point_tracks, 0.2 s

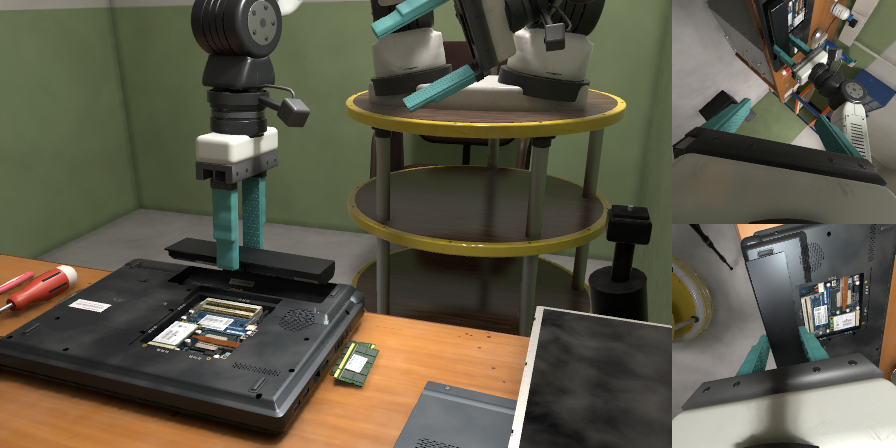R -115 32 731, -3 96 29, -35 26 -90, 51. L 81 -201 777, -88 46 11, -40 -61 -69, 110. Camera 353, -3 -94 -35
0: (238.1, 151.3, 0.696)
1: (253.7, 241.5, 0.763)
2: (224.8, 259.2, 0.700)
10: (483.4, 19.4, 0.765)
11: (380.7, 23.7, 0.733)
12: (414.2, 103.5, 0.822)

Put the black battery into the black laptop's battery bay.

0: (237.3, 155.1, 0.700)
1: (250.9, 246.1, 0.761)
2: (226.0, 261.2, 0.706)
